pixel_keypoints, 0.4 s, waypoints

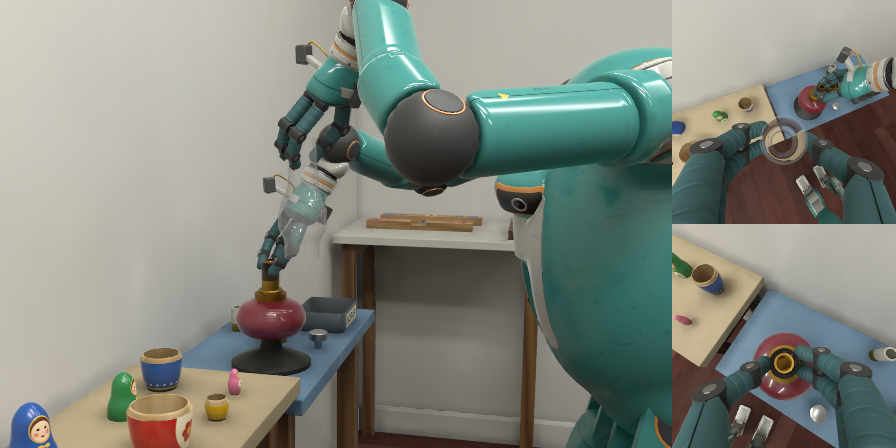R -107 70 1368, -48 88 -2, -31 -14 94, 24, tips 0 -22 146, 12 19 147, -12 20 147. L -44 -98 1136, -42 78 46, 63 -12 77, 34, tips 0 26 145, 12 -24 146, -12 -26 146. Base. Camera 441, 0 -99 -15

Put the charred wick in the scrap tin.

R470460499438555506434551493t500525489i500482493m500481492 L504283500477392495459394505t500481494i500515495m500516495 B500500500
